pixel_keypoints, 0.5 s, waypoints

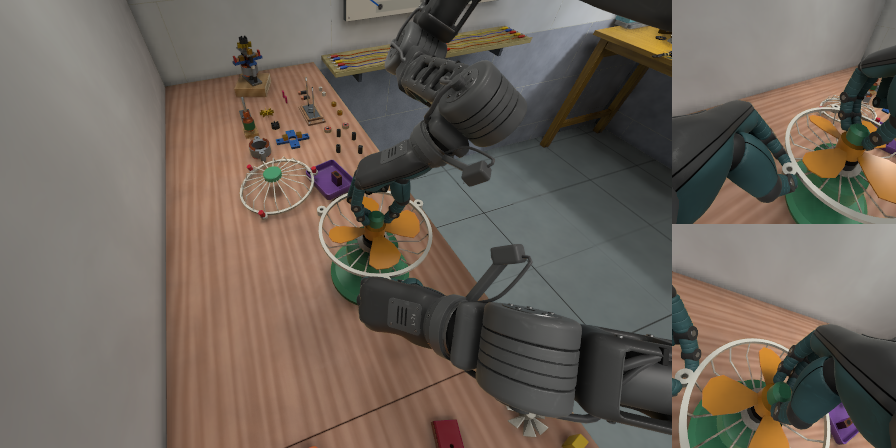R 67 -12 512, 1 66 76, -98 -13 13, 18, tips 13 29 124, 24 63 124, 6 62 125, -10 43 56. L 73 89 465, 8 1 100, 99 7 -8, 4, tips 15 -33 124, 16 -59 126, 7 -45 62, -10 -43 56. Base. Camera 560, -1 -64 -76

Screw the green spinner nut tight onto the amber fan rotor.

R548400498547489500533486498t507520494i498493498m500491496r500500500 L556616499554588500542586499t502485495i503516494m500500500r500500500 B500500500
